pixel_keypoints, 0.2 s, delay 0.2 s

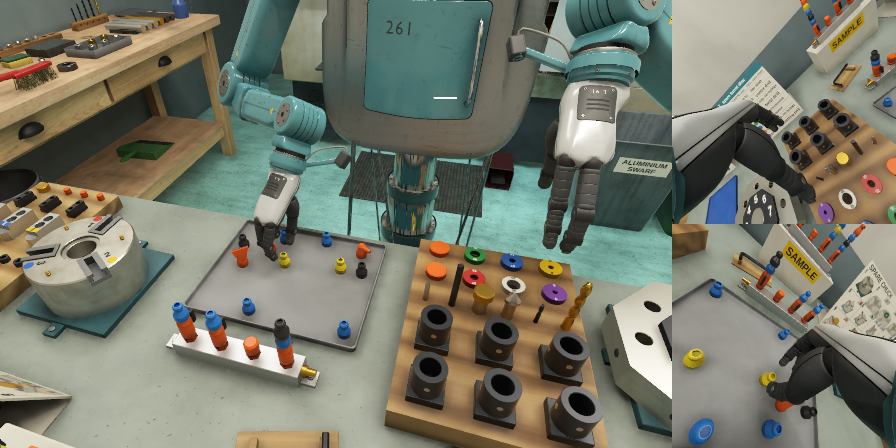R -98 41 717, 2 77 63, -52 55 -65, 18, tips 15 24 124, 15 71 125, 6 43 74. L 251 -20 465, 2 77 63, 28 -61 74, 96, tips 15 12 123, 21 -106 124, 4 -106 125. Base. Camera 533, -2 -77 -63

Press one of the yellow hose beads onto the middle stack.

R438458510451531507440546512t500504501i500497501m500500500 L751327500
